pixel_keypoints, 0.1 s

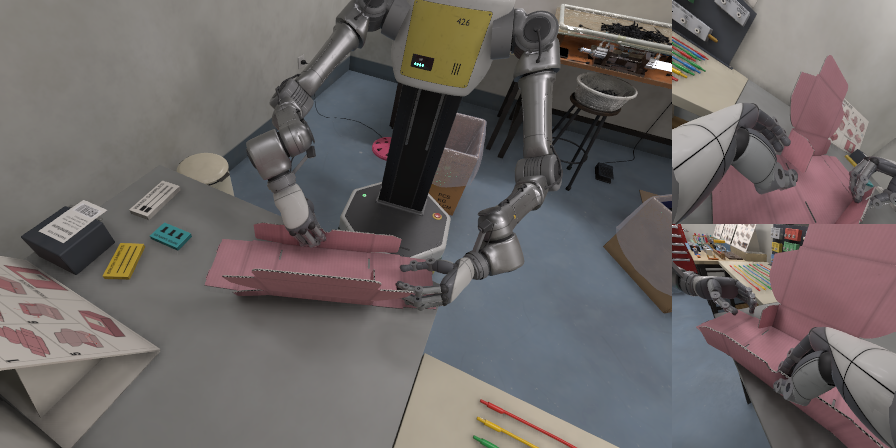R -41 28 832, 36 53 77, 20 76 -62, 0, tips 17 43 133, 23 58 135, 6 55 134, -11 51 131. L 152 118 753, -94 -4 32, 27 -67 69, 37, tips 14 -24 134, 24 -77 135, 7 -76 135, -11 -77 132. Base. Camera 1484, 6 -67 -74

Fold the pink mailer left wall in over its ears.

R462478508483513508484522508t494529487i498481491m500497499r499499499 L635554484578540497575566504t501499500i501500500m500499500r500501500 B500500500
